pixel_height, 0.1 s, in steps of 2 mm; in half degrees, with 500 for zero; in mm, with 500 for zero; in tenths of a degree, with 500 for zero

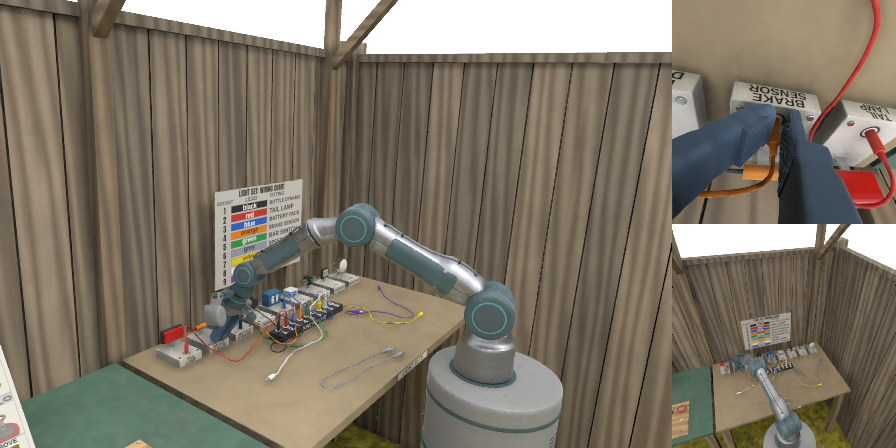R -340 736 1476, -43 90 9, -56 -19 -81, 10. Base. Camera 1619, 1 23 97, 100 -5 0

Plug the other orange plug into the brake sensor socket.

R215336442500500500510 B500500500
